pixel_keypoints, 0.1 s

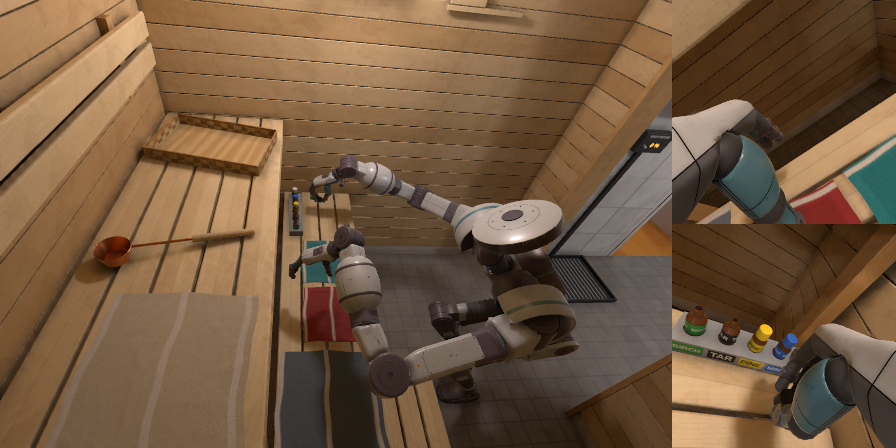R -82 -132 1753, -11 71 70, -96 -25 11, 17, tips 22 40 153, 30 77 154, 6 78 154. L -94 191 1322, -11 71 69, 99 5 10, 119, tips 22 14 152, 30 -130 154, 6 -130 154. Base. Camera 1230, 11 -71 -69

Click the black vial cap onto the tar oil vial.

R479434479479463480475462479t501509498i499494498m500497499 L477541500493572500458570500 B500500500
